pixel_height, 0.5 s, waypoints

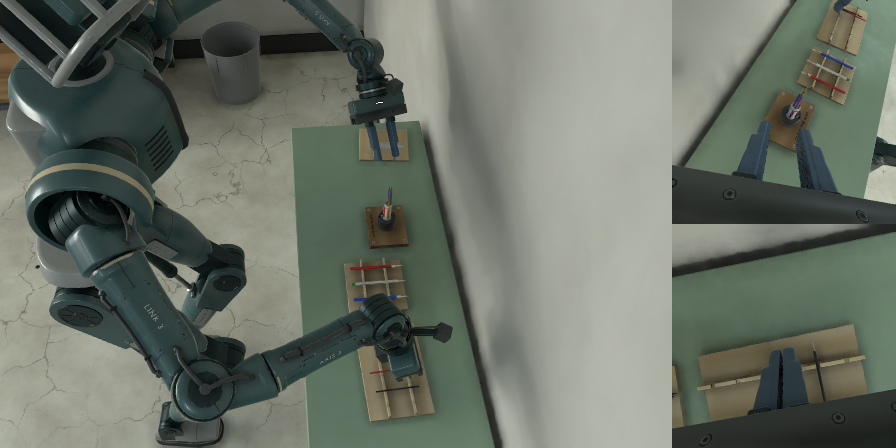R 143 1114 539, 35 93 5, 14 0 -99, 2. L 103 992 965, 22 75 -62, -94 0 -33, 28. Base. Camera 1154, 0 79 62, 100 0 0

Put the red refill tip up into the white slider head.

R405289128508498437498 L385152162 B500500500
